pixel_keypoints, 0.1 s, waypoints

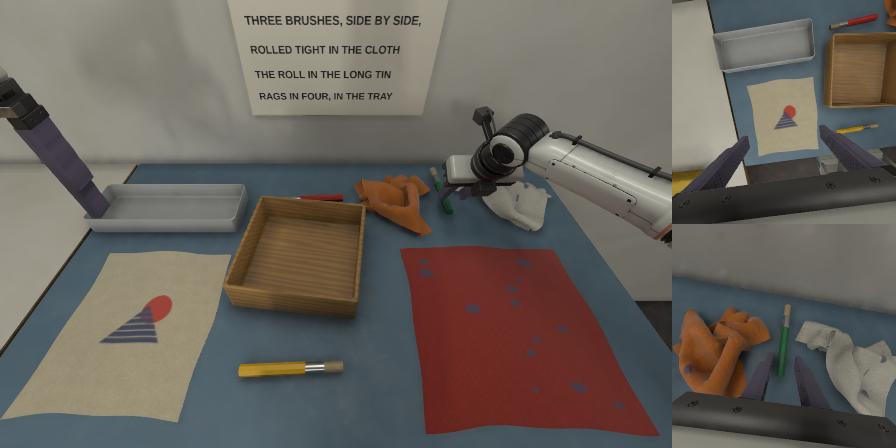R 273 -70 700, 0 21 98, 100 -2 0, 38. L -356 -23 358, 0 67 74, 100 0 0, 128. Base. Head 0 48. Camera 522, 0 -67 -74

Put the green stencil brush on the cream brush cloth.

R636428513603456511624455511 L122327500 B500500500 E501497
